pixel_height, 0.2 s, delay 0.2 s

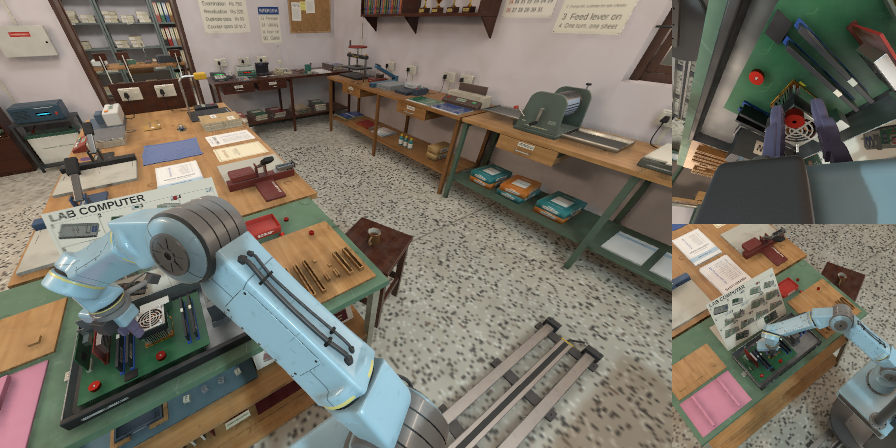R -461 571 328, 7 100 -1, -99 7 16, 27. Base. Camera 667, 0 62 79, 100 0 0

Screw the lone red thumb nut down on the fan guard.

R136330097500500504500
